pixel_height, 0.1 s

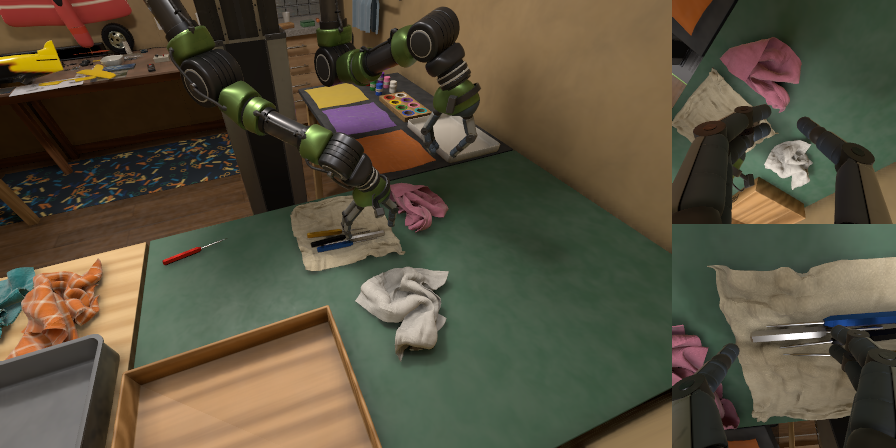R 66 561 561, 0 100 0, -97 0 -25, 101, tips 0 -60 146, 12 59 147, -12 59 147. L 238 378 629, 0 100 0, 85 0 -52, 28, tips 0 23 145, 12 -22 146, -12 -22 147. Base. Camera 600, -3 70 72, 100 4 0

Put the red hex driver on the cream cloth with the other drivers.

R368222055500499500502t500499500i500501500m500501500 L443147222500500500501t500500500i500499500m500500500 B500500500
